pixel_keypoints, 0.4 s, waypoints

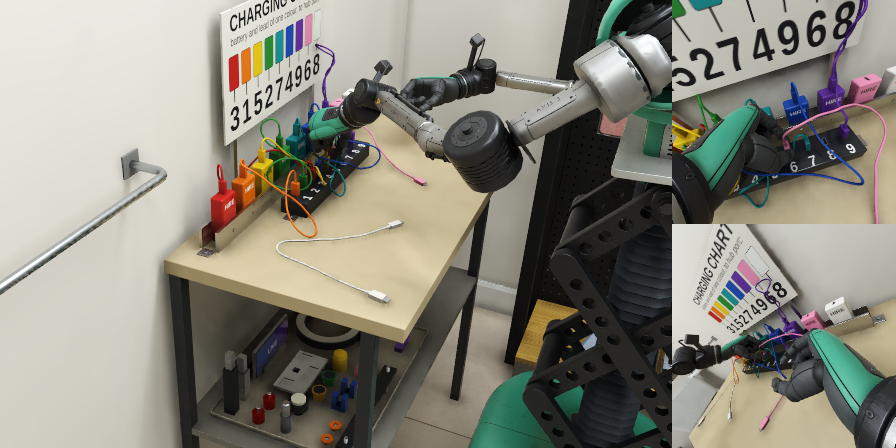R 169 -255 1729, -40 61 -68, -92 -23 33, 14, tips 15 26 124, 15 67 125, 7 43 74, -10 40 66, -21 39 59. L -8 -157 1642, 6 59 81, 93 25 -25, 2, tips 15 -34 124, 16 -59 126, 6 -45 63, -10 -43 56, -22 -42 51. Base. Camera 744, 4 -87 -50

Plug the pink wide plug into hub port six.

R594283500585326500567321501t500500500i500500500m500500500r500500500l501500499 L491329502498391502491388501t504466484i507535481m500500500r500500500l500500500 B500500500
